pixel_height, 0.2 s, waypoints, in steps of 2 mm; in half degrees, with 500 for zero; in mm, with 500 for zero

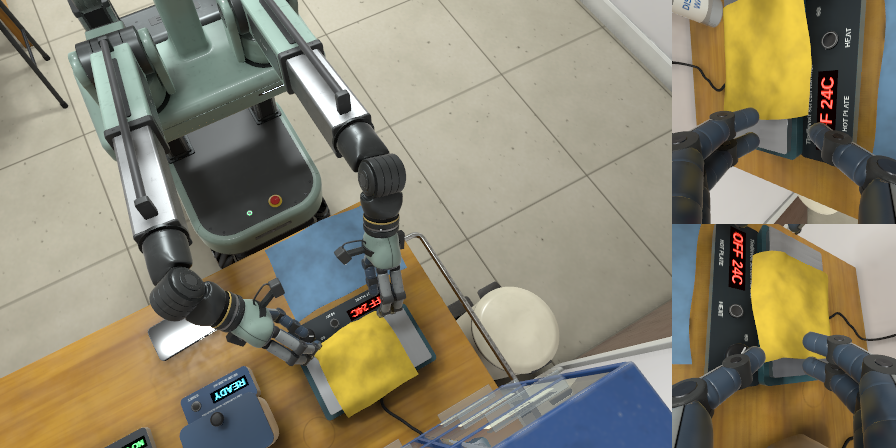R -60 821 122, 71 69 -17, 39 -57 -72, 30, tips 0 -24 146, 12 23 147, -12 23 146. L 74 833 199, 3 80 -60, -35 57 74, 41, tips 0 30 146, 12 -28 147, -12 -28 147. Camera 1720, -1 92 38, 100 1 0

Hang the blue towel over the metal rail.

R281337463500500500499t500500500i500500500m500500500 L379286443508516492501t500500500i500500500m500500500
